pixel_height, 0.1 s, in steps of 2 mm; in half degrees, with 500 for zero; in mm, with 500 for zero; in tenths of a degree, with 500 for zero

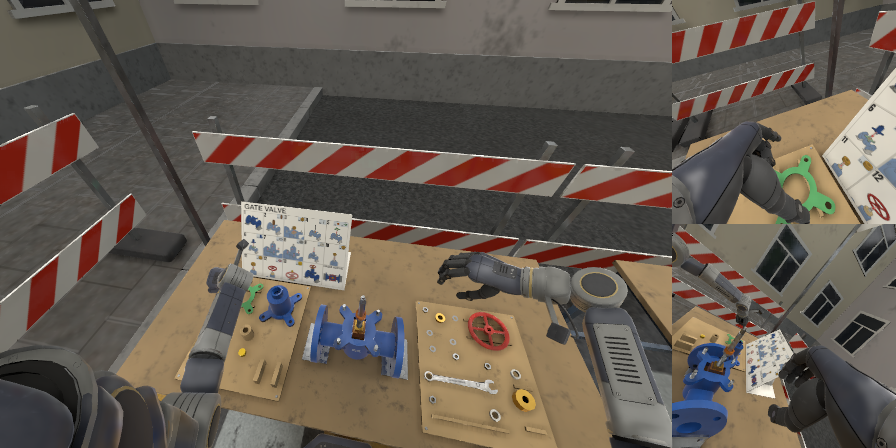R 271 523 321, -39 89 24, -75 -46 47, 40, tips 15 19 125, 21 74 126, 4 75 125, -12 75 122, -27 77 109. L -351 743 487, 7 90 43, 98 0 -18, 72, tips 15 12 123, 15 -106 124, 6 -44 74, -10 -40 66, -22 -39 59. Base. Camera 1603, 0 70 71, 100 0 0

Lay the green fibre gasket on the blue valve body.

R449291530500500500499t500500500i500500500m500500500r500500500l500500500 L233281420t500500500i500500500m500500500r500500499l500500500 B500500500
